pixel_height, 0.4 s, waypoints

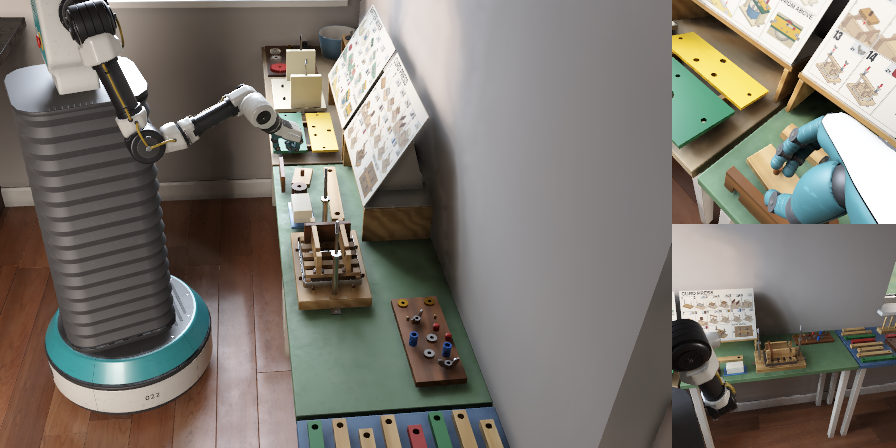R -121 1076 1938, -12 95 28, 90 -2 44, 19, tips 15 30 125, 24 64 125, 7 64 125, -10 41 66, -22 40 59. Base. Camera 1195, 2 57 82, 100 -3 0

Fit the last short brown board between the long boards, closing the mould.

R281159082515539506501t500500500m500500500r500500500l500500499 B500500500
